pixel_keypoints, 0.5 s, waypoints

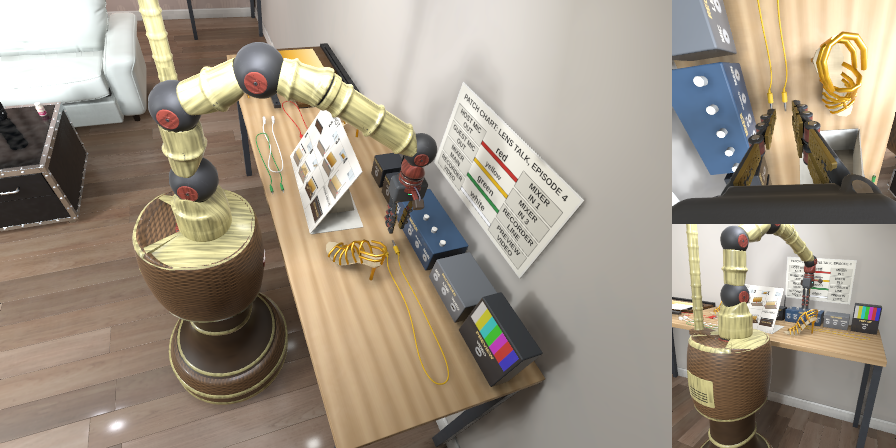R 182 -2 1131, -9 65 75, -97 11 -21, 26. Base. Camera 1854, 8 -65 -75

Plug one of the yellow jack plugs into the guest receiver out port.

R560497575559531569546534570 B500500500
